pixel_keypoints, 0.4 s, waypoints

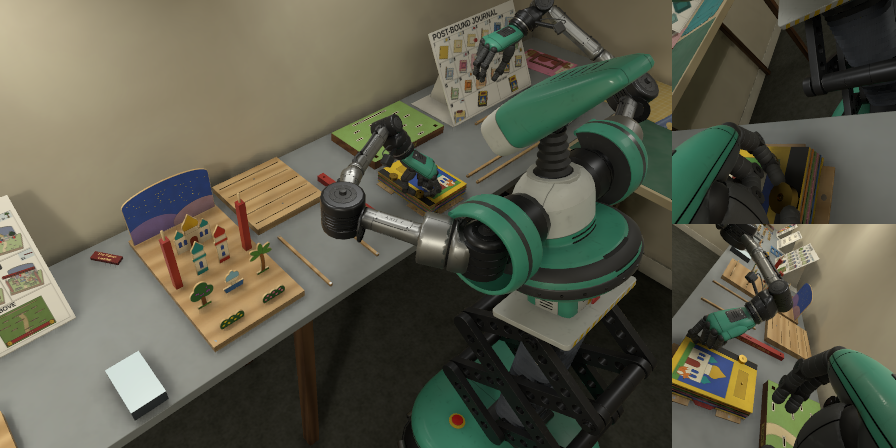R 416 -403 1498, -21 79 58, -86 12 -49, 36, tips 15 22 125, 23 73 125, 6 72 125, -10 40 66, -21 39 59. L 226 -76 1484, 0 72 70, -98 -15 16, 10, tips 19 -29 107, 18 -64 108, 7 -45 63, -10 -42 56, -22 -42 51. Base. Camera 992, 0 -73 -68

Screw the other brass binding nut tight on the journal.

R667214501659279502642279499t500500500i500500500m500500500r500500500l500500500 L587403501579453502586459498t497493496i501509496m500500500r500498499l501501501 B500500500
